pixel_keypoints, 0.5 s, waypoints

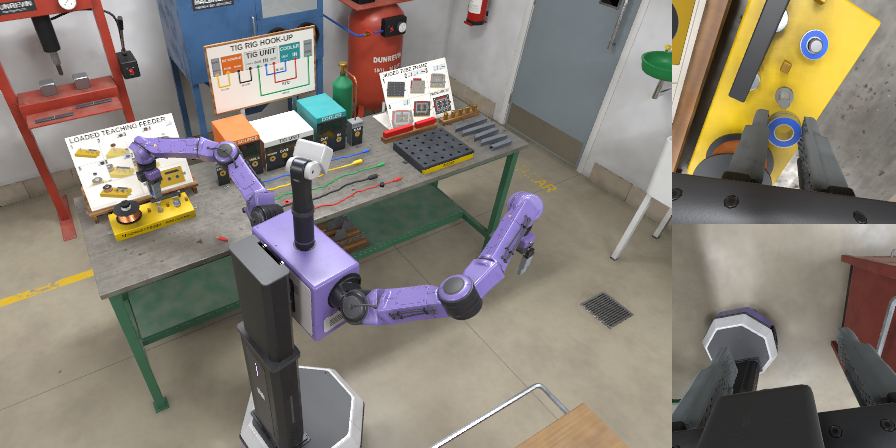R 521 109 1520, -1 76 65, 62 51 -59, 94. L -718 -125 1992, 0 76 65, 72 46 -52, 29. Base. Camera 2197, 0 -76 -65

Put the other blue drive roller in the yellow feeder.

R679508500 L315423509324463510319456507 B500500500
